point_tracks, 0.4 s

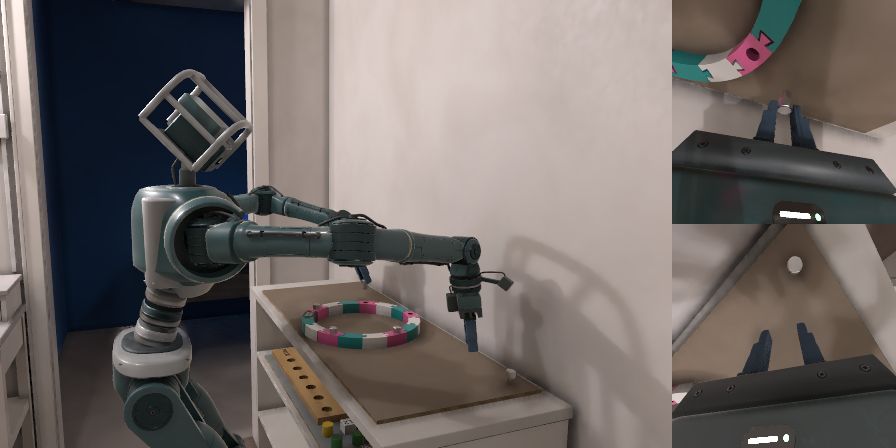R 302 263 1179, 12 99 12, -13 14 -98, 36. L 94 176 1700, 37 87 32, -48 -12 87, 19. Base. Camera 512, 0 -99 -14
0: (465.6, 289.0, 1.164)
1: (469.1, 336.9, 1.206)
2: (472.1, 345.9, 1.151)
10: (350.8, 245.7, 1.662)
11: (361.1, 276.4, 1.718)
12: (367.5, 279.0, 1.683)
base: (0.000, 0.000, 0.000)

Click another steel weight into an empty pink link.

0: (497.9, 298.3, 1.124)
1: (504.2, 346.4, 1.167)
2: (511.6, 356.3, 1.112)
10: (351.3, 252.9, 1.606)
11: (362.6, 284.9, 1.658)
12: (367.8, 287.0, 1.631)
